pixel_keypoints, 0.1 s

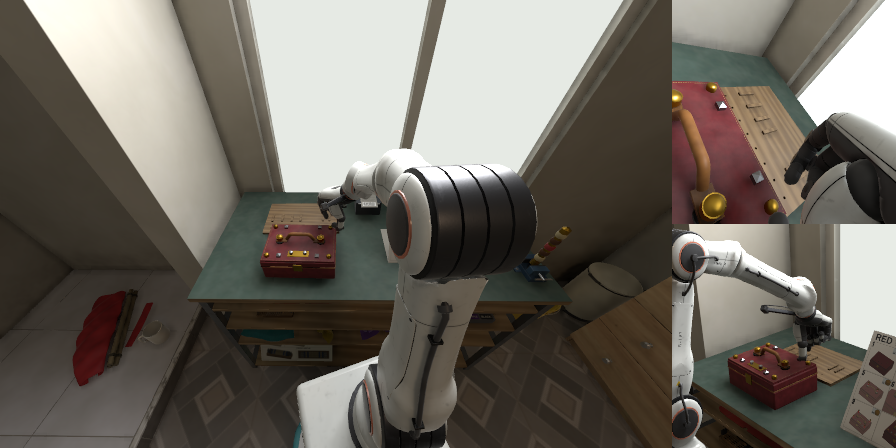R -20 -5 856, -1 72 70, -53 -59 60, 21, tips 24 37 155, 24 97 157, 9 63 101, -14 57 92, -31 56 82. Base. Camera 709, 0 -74 -68

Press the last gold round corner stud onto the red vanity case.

R493449436498496436490484447t500499500i500501500m500499505r500500501l500500502
